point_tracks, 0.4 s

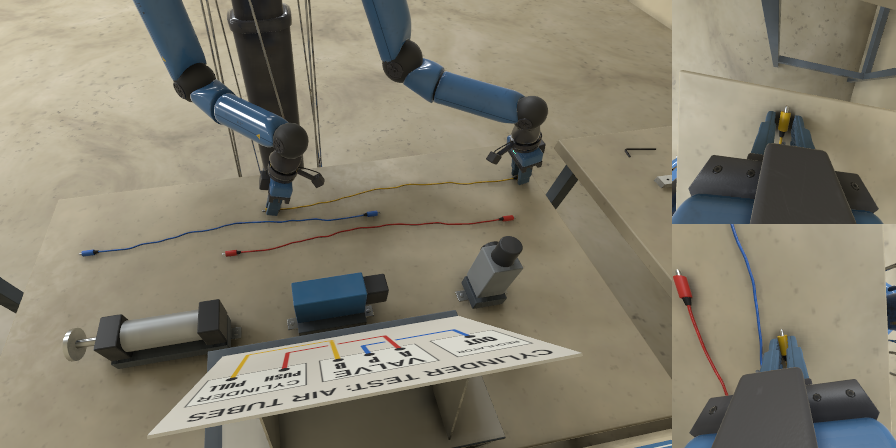R -164 -42 944, -30 61 73, -15 -79 59, 13. L 509 -135 1011, 31 53 79, 17 79 -59, 25. Base. Camera 747, 0 -60 -80
0: (280.4, 174.0, 0.856)
1: (271.6, 211.7, 0.935)
2: (271.0, 202.1, 0.954)
10: (523.7, 143.8, 0.916)
11: (523.4, 180.1, 0.998)
12: (515.6, 168.5, 1.025)
base: (0.000, 0.000, 0.000)

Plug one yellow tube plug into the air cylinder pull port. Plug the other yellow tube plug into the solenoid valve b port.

0: (280.3, 174.0, 0.857)
1: (271.5, 209.8, 0.939)
2: (271.1, 203.9, 0.950)
10: (523.7, 143.9, 0.916)
11: (521.2, 176.9, 1.005)
12: (517.7, 171.7, 1.017)
